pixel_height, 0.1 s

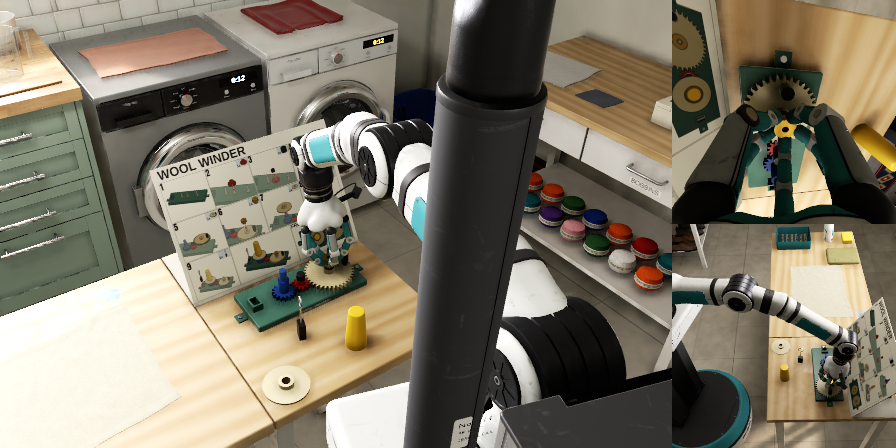R -19 891 1095, 12 99 -10, -27 -6 -96, 21, tips 0 -17 147, 18 -6 146, 12 16 146, -10 15 146, -16 -5 146. Base. Camera 960, 0 59 81, 100 0 0

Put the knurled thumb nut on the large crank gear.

R328256067500553500485t500513493i484504490m489487491r509485490l516507490
